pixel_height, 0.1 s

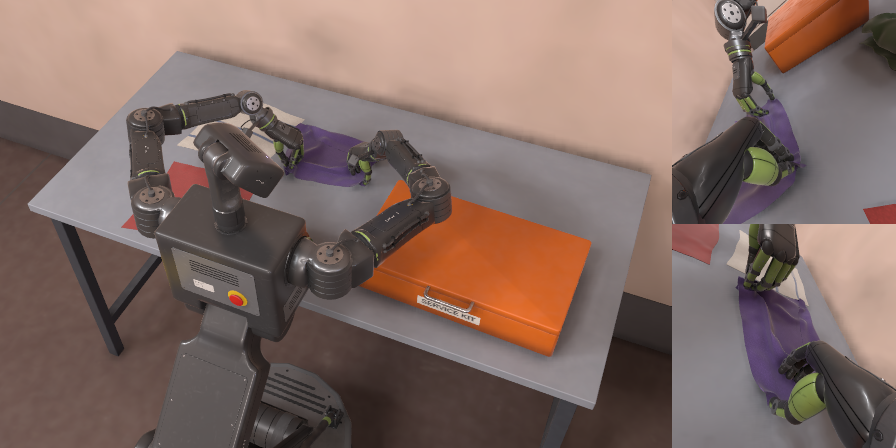R 35 1547 1591, -2 100 -1, -56 0 83, 36, tips 15 21 124, 21 72 125, 4 72 125, -13 73 122, -28 74 109. L -164 1521 1617, 2 100 -5, -98 3 20, 0, tips 15 -38 125, 20 -50 125, 4 -48 125, -13 -47 122, -28 -49 109. Base. Camera 1562, -2 74 67, 100 2 0

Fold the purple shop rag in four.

R359175013500500500491t500504500i500495500m500495500r500494500l500495500 L290163041t504471487i499517493m501506497r500500500l500500500 B500500500
